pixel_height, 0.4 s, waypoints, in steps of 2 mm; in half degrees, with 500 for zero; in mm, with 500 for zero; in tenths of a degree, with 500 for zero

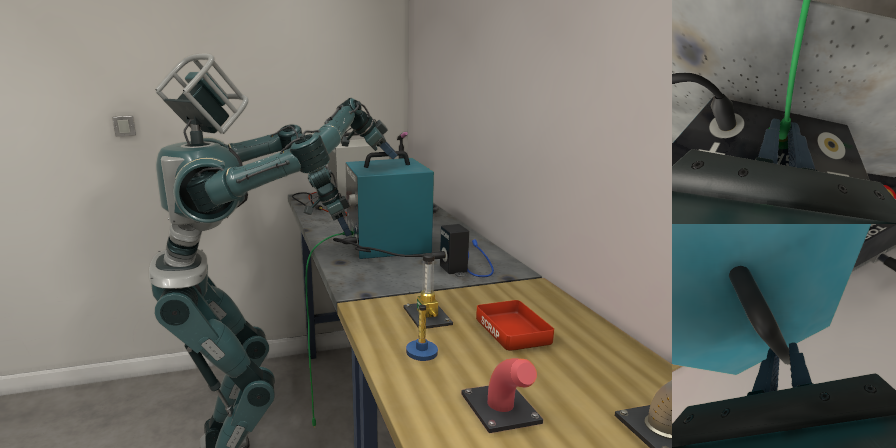R 171 295 1654, 65 70 30, -12 -29 95, 16. L 18 550 1634, 40 91 6, -14 -1 99, 13. Base. Camera 1487, -1 30 95, 100 3 0

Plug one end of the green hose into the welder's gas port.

R391152596500500502484 L345230469500500499487 B500500500
